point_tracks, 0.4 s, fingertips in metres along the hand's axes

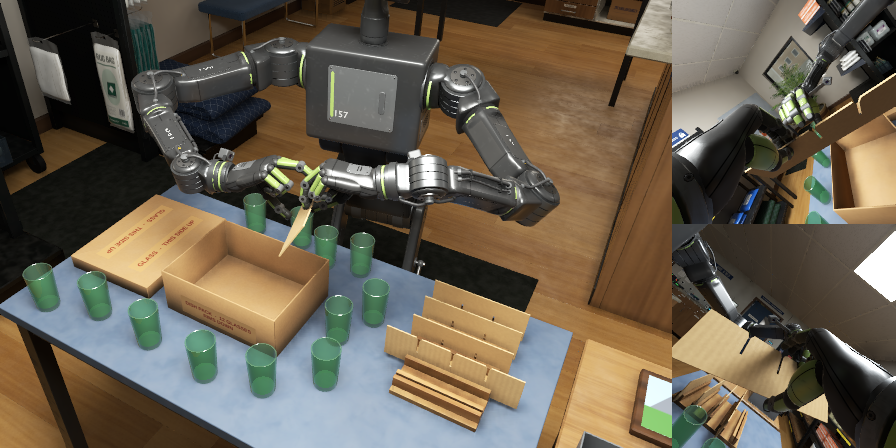R -70 -52 1158, 78 62 13, 58 -62 -53, 85, tips 15 -3 124, 24 97 125, 6 96 126, -10 40 66, -21 39 60. L -44 -37 1096, -64 59 49, 74 65 18, 0, tips 15 -39 124, 24 -53 125, 6 -52 125, -10 -42 56, -22 -42 51. Base. Camera 981, 3 -80 -60
0: (249.5, 157.2, 1.142)
1: (284.4, 213.1, 1.186)
2: (314.0, 178.4, 1.130)
3 thumb: (0.015, -0.003, 0.124)
4 index: (0.024, 0.097, 0.125)
5 middle: (0.006, 0.096, 0.126)
6 ring: (-0.010, 0.040, 0.066)
7 little: (-0.021, 0.039, 0.060)
10: (354.1, 160.6, 1.037)
11: (315.3, 206.2, 1.098)
12: (307.1, 199.1, 1.094)
13 thumb: (0.015, -0.039, 0.124)
14 index: (0.024, -0.053, 0.125)
15 middle: (0.006, -0.052, 0.125)
16 ring: (-0.010, -0.042, 0.056)
17 little: (-0.022, -0.042, 0.051)
base: (0.000, 0.000, 0.000)

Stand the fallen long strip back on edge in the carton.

0: (242.1, 151.6, 1.140)
1: (277.3, 207.9, 1.184)
2: (306.7, 172.8, 1.128)
5 middle: (0.006, 0.097, 0.126)
13 thumb: (0.016, -0.051, 0.120)
14 index: (0.023, -0.049, 0.123)
15 middle: (0.006, -0.047, 0.122)
16 ring: (-0.010, -0.041, 0.057)
